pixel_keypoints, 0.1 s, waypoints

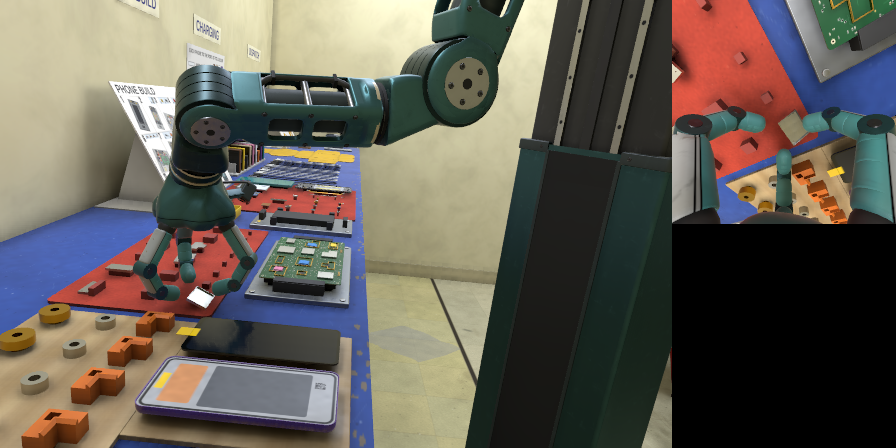R -180 87 583, -9 96 26, 46 27 -84, 47, tips 0 -32 136, 27 16 137, -28 16 136. Base. Camera 262, 9 -96 -25

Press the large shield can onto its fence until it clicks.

R357478502353600499362629505t500500500i500500500m500500500 B500500500
